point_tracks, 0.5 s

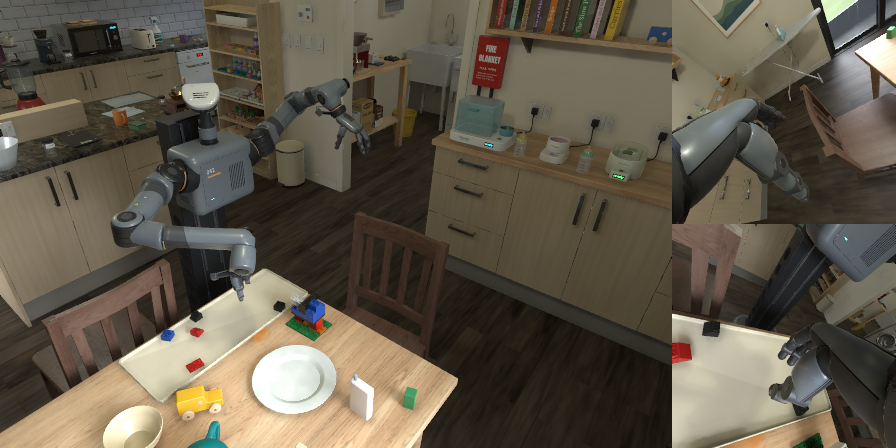R -320 224 1505, 0 86 51, -31 -49 81, 41, tips 17 19 124, 26 76 125, 6 76 125, -13 40 67. L 58 -294 1774, 1 86 52, -91 -21 36, 96, tips 17 13 122, 29 -106 123, 6 -107 125, -18 -107 121. Base. Camera 1106, 0 -85 -52
0: (234.3, 261.1, 1.443)
1: (239.8, 296.2, 1.480)
2: (237.2, 285.0, 1.530)
3: (0.017, 0.019, 0.124)
4: (0.026, 0.076, 0.125)
5: (0.006, 0.076, 0.125)
6: (-0.013, 0.040, 0.067)
10: (350.2, 117.7, 1.712)
11: (336.4, 145.4, 1.795)
12: (363.7, 150.0, 1.753)
13: (0.017, 0.013, 0.122)
14: (0.029, -0.106, 0.123)
15: (0.006, -0.107, 0.125)
16: (-0.018, -0.107, 0.121)
base: (0.000, 0.000, 0.000)

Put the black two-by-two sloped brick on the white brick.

0: (201.3, 270.6, 1.476)
1: (211.5, 303.3, 1.520)
2: (201.9, 294.5, 1.558)
3: (0.016, 0.017, 0.124)
5: (0.006, 0.076, 0.124)
6: (-0.013, 0.040, 0.066)
